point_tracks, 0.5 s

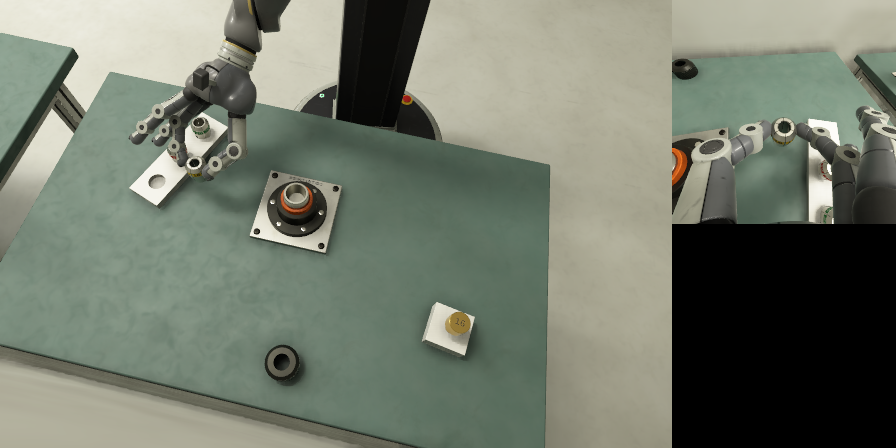R -243 -111 745, -42 88 24, -88 -45 10, 30, tips 0 -28 176, 30 101 173, 0 25 178, -30 99 175. Camera 765, 5 -40 -92
0: (221.0, 95.1, 0.717)
1: (208.7, 166.2, 0.743)
2: (184.4, 153.7, 0.748)
3: (0.000, -0.028, 0.176)
4: (0.030, 0.101, 0.173)
5: (0.000, 0.025, 0.178)
6: (-0.030, 0.099, 0.175)

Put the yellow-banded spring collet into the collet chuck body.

0: (283.3, 95.8, 0.695)
1: (276.5, 169.7, 0.720)
2: (256.8, 164.1, 0.721)
3: (0.000, -0.018, 0.172)
4: (0.030, 0.095, 0.176)
5: (0.000, 0.008, 0.172)
6: (-0.030, 0.096, 0.176)
